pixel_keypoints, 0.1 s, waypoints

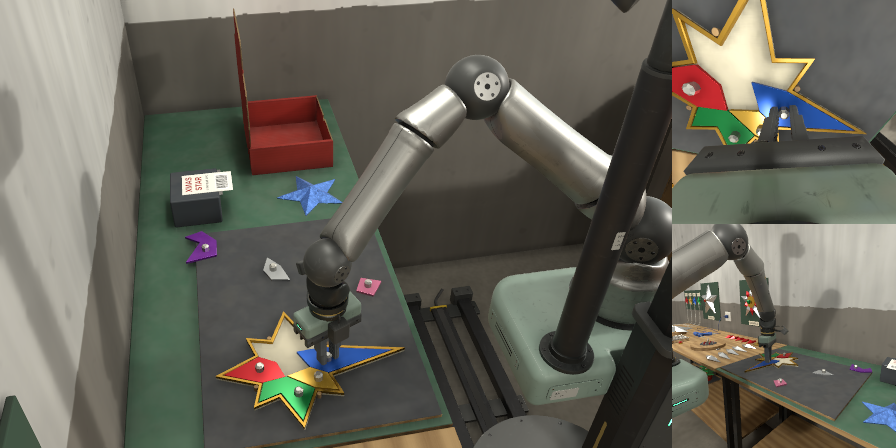R -15 234 1181, -1 78 63, 84 -34 43, 15. Base. Camera 960, 1 -78 -63

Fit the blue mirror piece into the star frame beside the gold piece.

R491623501479702497503683504
